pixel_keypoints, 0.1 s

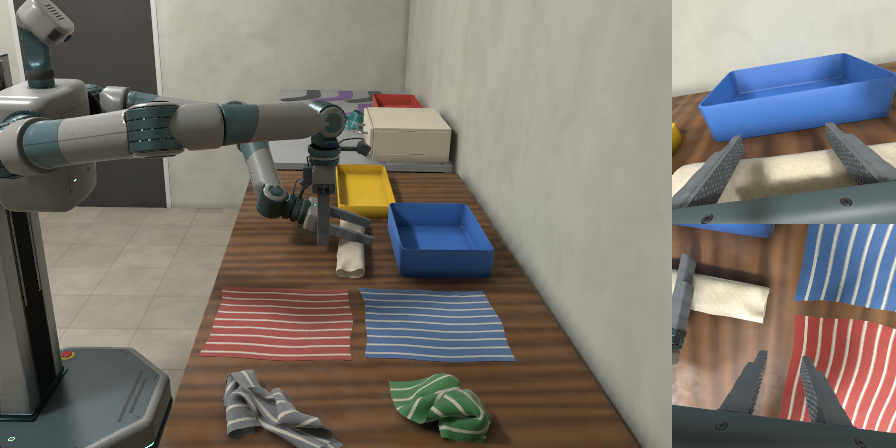R -28 23 1408, -2 93 37, 1 37 -93, 45. L 81 19 1660, 95 30 13, 1 38 -93, 109. Base. Camera 676, 2 -93 -37

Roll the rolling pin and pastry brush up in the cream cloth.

R487437500 L484492501527527501524499502 B500500500
